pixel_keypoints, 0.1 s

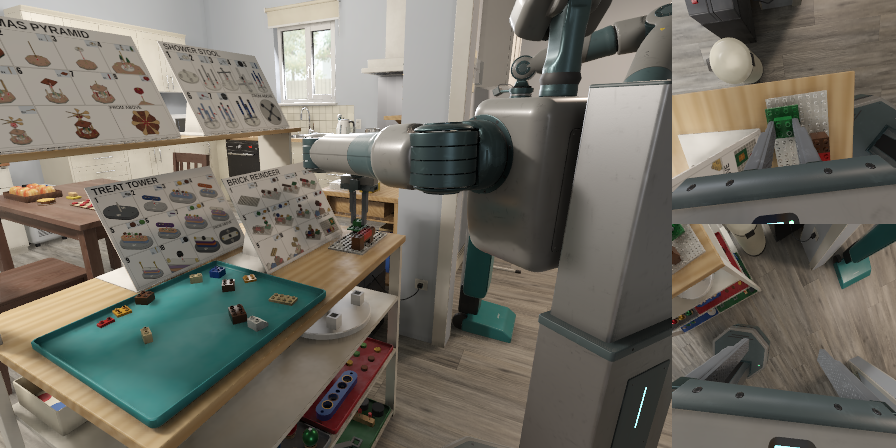R 584 -233 1244, 1 96 29, 91 -13 40, 128. L 83 -12 1387, 1 95 30, 88 13 -45, 31. Base. Camera 458, -1 -95 -30

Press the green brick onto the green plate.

R680337500659395500691391500 L522448501526496503516494499 B500500500
